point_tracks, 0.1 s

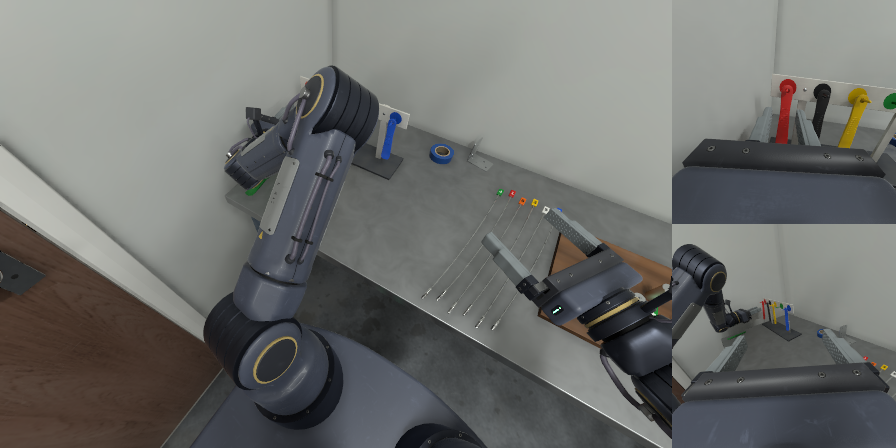R 271 9 427, -39 -72 58, 92 -29 26, 110. L -97 -288 753, 44 -76 47, 89 36 -27, 33. Camera 579, 0 -57 -82
0: (599.5, 302.0, 0.358)
1: (488.1, 243.2, 0.411)
2: (557.0, 216.0, 0.444)
10: (270.6, 138.7, 0.697)
11: (305.8, 111.6, 0.746)
12: (287.6, 106.2, 0.761)

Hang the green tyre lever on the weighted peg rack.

0: (599.6, 302.0, 0.358)
1: (488.2, 243.3, 0.411)
2: (557.2, 216.0, 0.444)
10: (262.2, 138.6, 0.672)
11: (300.9, 118.2, 0.737)
12: (281.1, 112.2, 0.753)
